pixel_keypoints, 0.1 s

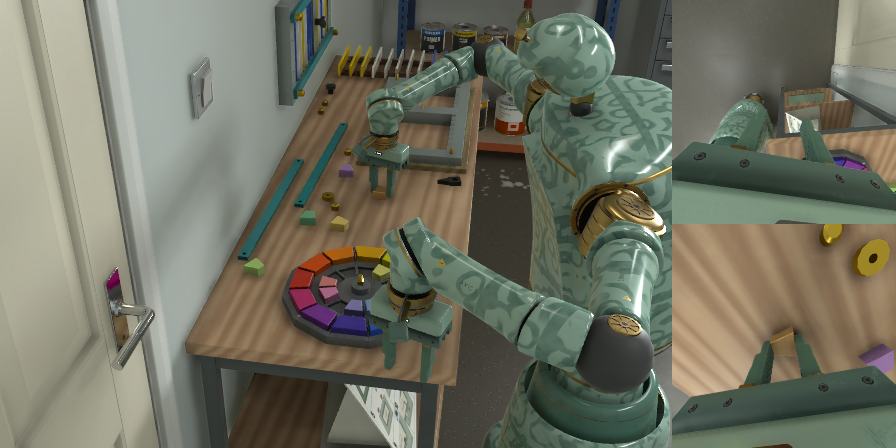R 109 -82 1934, 0 85 53, -87 -26 41, 30. L 108 213 1221, 1 85 53, -87 -26 42, 48. Base. Camera 973, -1 -85 -53

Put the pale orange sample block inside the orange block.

R546375498552446499537440497 L574615500 B500500500
